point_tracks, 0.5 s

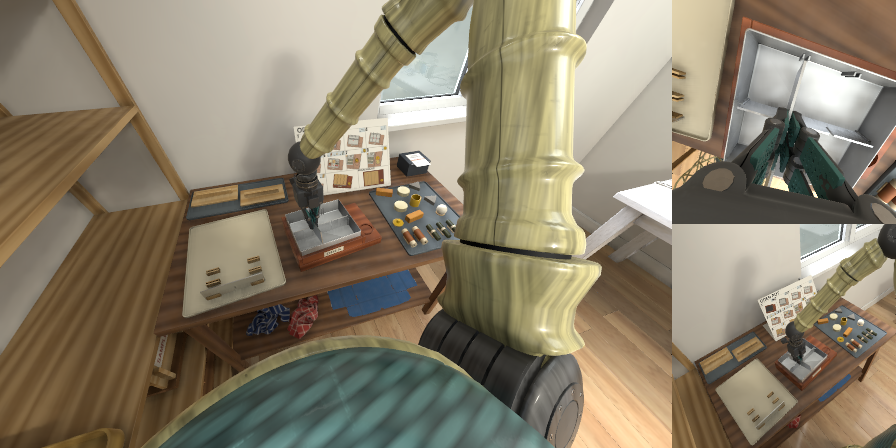R -83 -12 758, 0 71 71, 91 -30 29, 3. Head -33 46. Camera 651, 0 -70 -72
0: (307.3, 190.8, 0.673)
1: (307.3, 220.5, 0.755)
2: (313.6, 218.5, 0.761)
head: (-0.570, 0.798)

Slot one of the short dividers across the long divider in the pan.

0: (308.2, 190.6, 0.671)
1: (308.1, 219.7, 0.755)
2: (313.7, 218.0, 0.761)
head: (-0.568, 0.798)
